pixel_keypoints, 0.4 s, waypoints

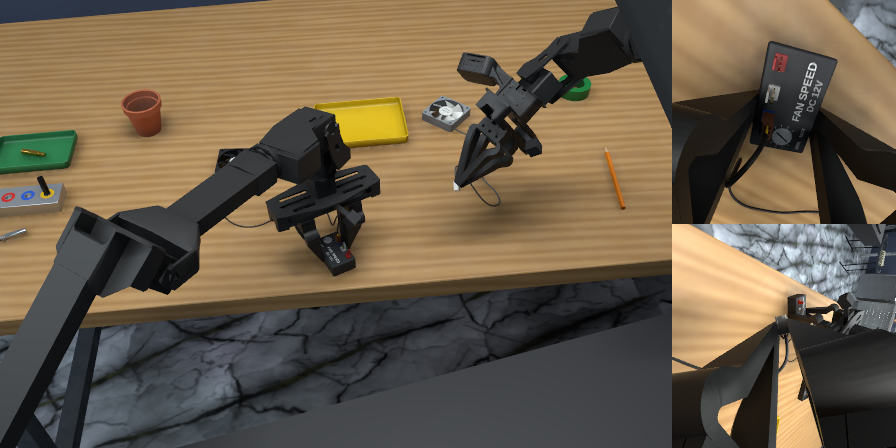R 166 -62 957, -65 74 19, -48 -20 -85, 7. L -6 34 1019, 10 75 65, -90 35 -27, 34. Camera 1567, -5 -69 -72

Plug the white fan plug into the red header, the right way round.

R670311503615424491616424495 L493436497492548496515523501
